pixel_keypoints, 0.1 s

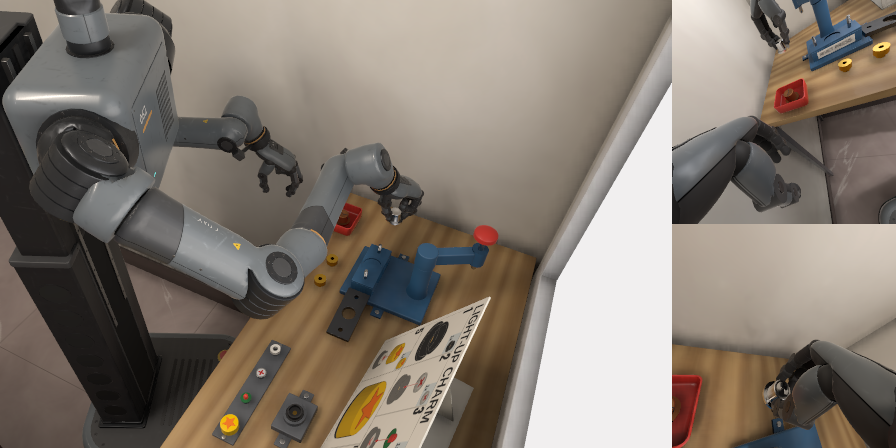R 137 -25 1204, -5 70 71, 87 -32 38, 19, tips 16 30 123, 25 67 125, 6 63 123, -13 41 58. L -146 -89 1326, -17 70 69, -98 -7 -17, 40, tips 17 -18 123, 26 -75 124, 6 -75 125, -13 -40 67. Base. Camera 932, 6 -70 -71

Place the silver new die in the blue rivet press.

R559436469546498475556496467t503515496i499489497m500496498r500500499 L446389500427444499454447500t500500500i500500500r500500499 B500500500
